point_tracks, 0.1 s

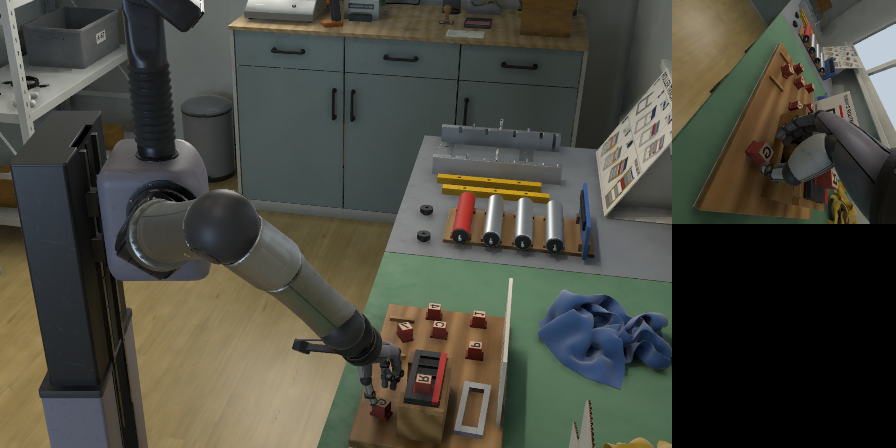R 74 272 1400, 14 92 37, 54 -38 75, 37, tips 13 14 104, 20 64 105, 5 64 105, -9 34 55. Base. Camera 951, 0 -89 -46
0: (370.9, 325.3, 1.356)
1: (371.4, 399.2, 1.379)
2: (388.9, 380.8, 1.421)
3: (0.013, 0.014, 0.104)
4: (0.020, 0.064, 0.105)
5: (0.005, 0.064, 0.105)
6: (-0.009, 0.034, 0.055)
base: (0.000, 0.000, 0.000)

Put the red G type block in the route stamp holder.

0: (371.1, 326.1, 1.357)
1: (371.6, 400.0, 1.379)
2: (389.1, 381.6, 1.422)
4: (0.020, 0.063, 0.105)
